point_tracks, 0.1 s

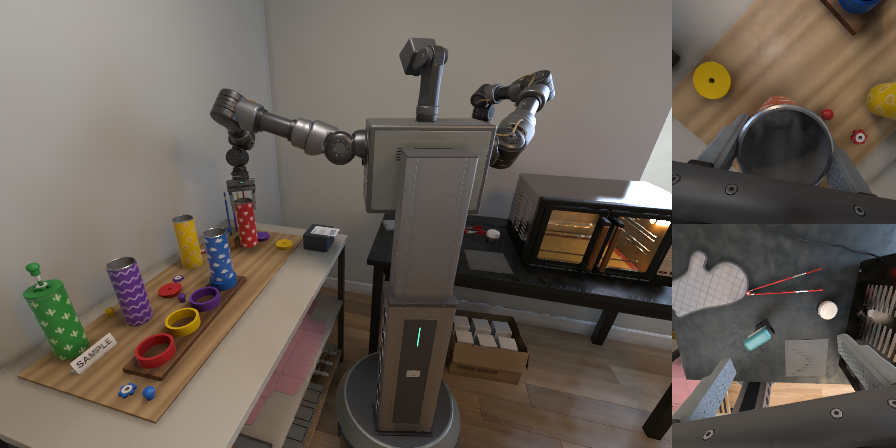R 671 -320 1496, 0 91 43, 100 1 -2, 110. L -384 -67 1297, 7 98 20, -96 12 -26, 73. Base. Camera 1532, 0 -90 -43
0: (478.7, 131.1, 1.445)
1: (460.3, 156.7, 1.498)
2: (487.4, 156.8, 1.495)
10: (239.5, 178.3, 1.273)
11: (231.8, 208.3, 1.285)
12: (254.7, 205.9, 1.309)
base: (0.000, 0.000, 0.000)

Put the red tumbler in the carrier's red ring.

0: (479.1, 131.2, 1.445)
1: (460.6, 156.8, 1.497)
2: (487.7, 156.9, 1.495)
10: (235.4, 166.6, 1.237)
11: (228.5, 197.5, 1.251)
12: (250.1, 195.4, 1.273)
